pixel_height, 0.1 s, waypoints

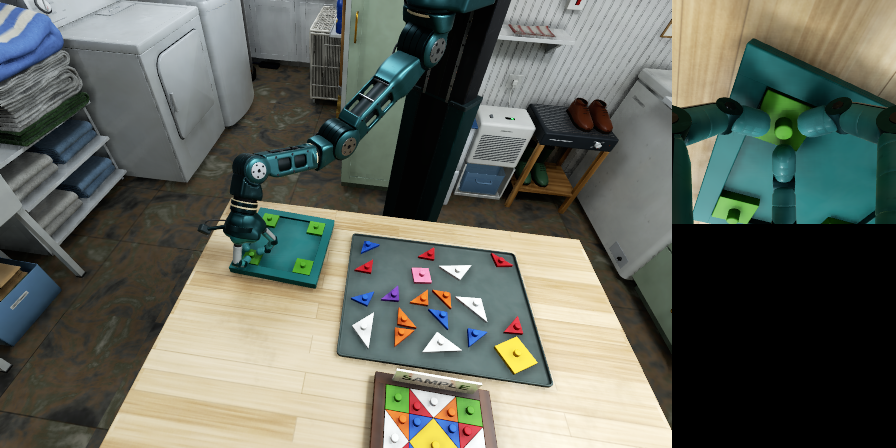R -196 700 540, 0 100 0, 30 0 96, 24, tips 0 -20 136, 18 10 136, -18 10 136. Base. Camera 732, 3 73 69, 100 -4 0

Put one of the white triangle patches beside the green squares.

R249248061500500500499t500500500i500500500m500500500 B500500500
